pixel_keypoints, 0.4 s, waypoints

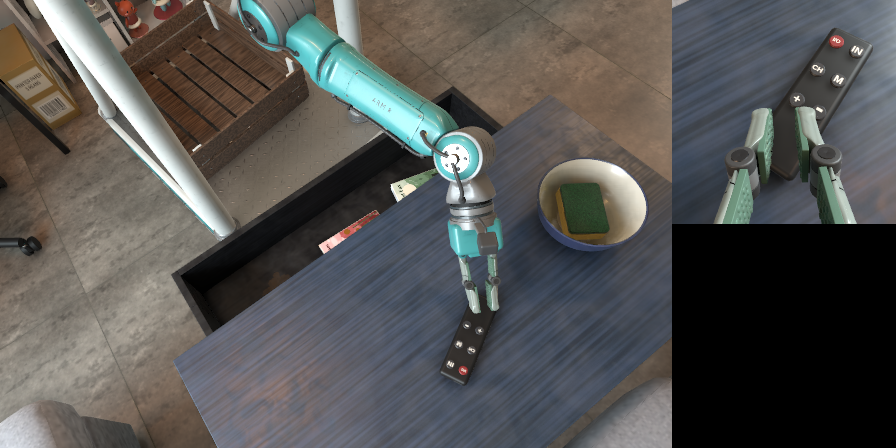R 233 120 759, 18 96 21, -98 17 8, 16. Camera 1357, -13 -46 -88

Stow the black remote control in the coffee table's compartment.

R667505466676630453616603483
